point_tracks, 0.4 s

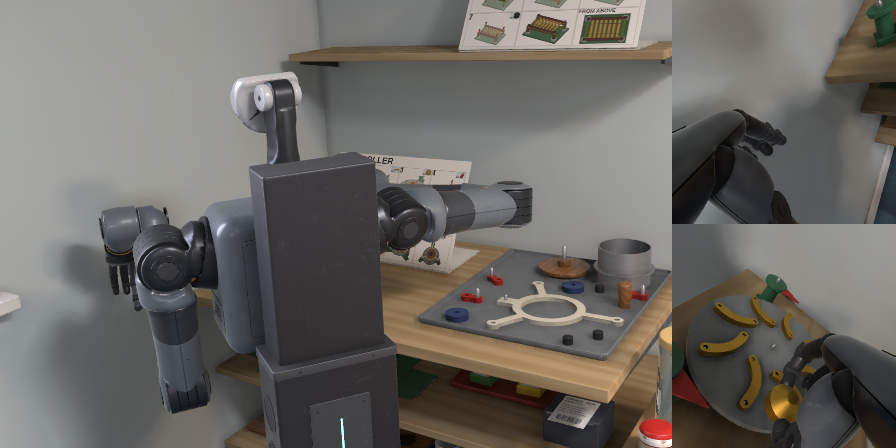R 2 90 1974, 6 96 26, -80 -11 59, 16, tips 17 24 108, 26 68 109, 6 45 64, -13 42 57. L -444 160 1747, 6 96 29, 34 25 -91, 96, tips 17 13 122, 29 -106 123, 6 -107 125, -18 -107 121. Base. Camera 1530, -7 -96 -29
0: (332.9, 212.5, 1.943)
1: (341.7, 260.1, 1.964)
2: (330.1, 258.1, 1.985)
3: (0.017, 0.024, 0.108)
4: (0.026, 0.068, 0.109)
5: (0.006, 0.045, 0.064)
6: (-0.013, 0.042, 0.057)
10: (126.0, 243.7, 1.713)
11: (136.7, 304.3, 1.694)
12: (130.7, 286.9, 1.799)
13: (0.017, 0.013, 0.122)
14: (0.029, -0.106, 0.123)
15: (0.006, -0.107, 0.125)
16: (-0.018, -0.107, 0.121)
base: (0.000, 0.000, 0.000)

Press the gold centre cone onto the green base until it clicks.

0: (300.9, 214.5, 1.970)
1: (307.6, 260.9, 1.996)
2: (301.4, 259.5, 2.009)
3: (0.018, 0.030, 0.106)
4: (0.025, 0.061, 0.106)
5: (0.006, 0.044, 0.064)
10: (125.5, 244.0, 1.713)
11: (136.3, 304.5, 1.695)
12: (130.3, 287.2, 1.800)
base: (0.000, 0.000, 0.001)
